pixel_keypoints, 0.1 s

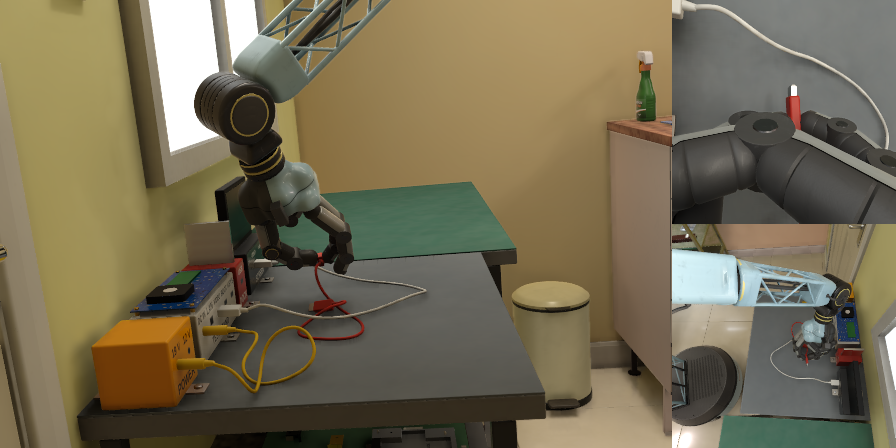R -35 50 1086, 35 72 60, 93 -34 -13, 2, tips 0 -4 166, 30 -54 61, 0 21 176, -30 36 179. Camera 1126, -10 -98 -20

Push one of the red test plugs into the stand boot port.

R453446499467547492479542494t500506497i500501500m500485494r500500500
